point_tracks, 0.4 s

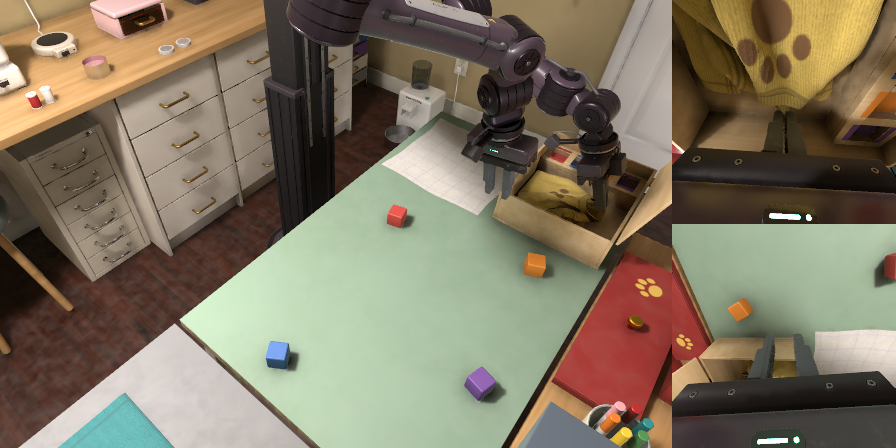R 304 -66 900, 18 69 70, -75 -36 56, 22. L 561 -45 1013, 31 82 48, 65 -55 52, 2. Base. Camera 759, -1 -70 -72
0: (500.7, 135.4, 0.816)
1: (507.8, 191.5, 0.888)
2: (486.6, 184.2, 0.911)
10: (597.7, 151.0, 0.956)
11: (602.4, 199.0, 1.019)
12: (598.6, 204.6, 1.007)
base: (0.000, 0.000, 0.000)

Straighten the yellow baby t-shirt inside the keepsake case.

0: (500.8, 135.5, 0.816)
1: (507.8, 191.6, 0.888)
2: (486.6, 184.3, 0.911)
10: (596.6, 158.7, 0.955)
11: (600.1, 206.3, 1.020)
12: (596.6, 211.5, 1.009)
